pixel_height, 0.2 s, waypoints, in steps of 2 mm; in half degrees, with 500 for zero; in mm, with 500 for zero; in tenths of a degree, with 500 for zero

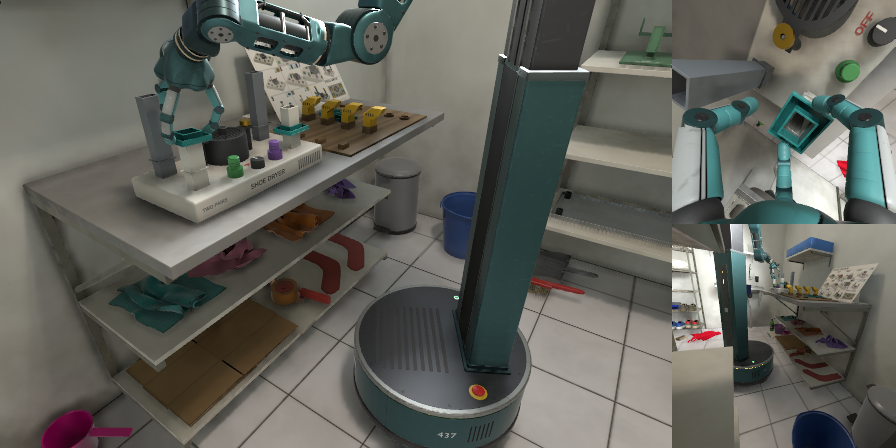R -302 228 773, -30 94 14, 75 33 -58, 72, tips 0 -43 152, 39 23 153, -39 22 153. Base. Camera 1199, -1 50 86, 100 2 0

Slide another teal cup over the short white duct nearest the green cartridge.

R180128484500500493485t500500500i475486493m525486493 B500500500
